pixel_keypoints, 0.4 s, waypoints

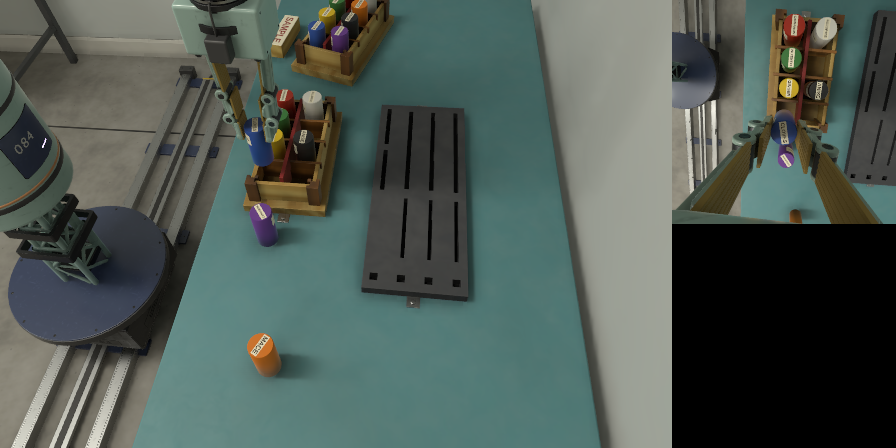R -138 -170 868, 5 58 82, 98 12 -15, 37. Camera 775, -5 -57 -82

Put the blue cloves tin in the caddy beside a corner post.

R409272517411351518437362512
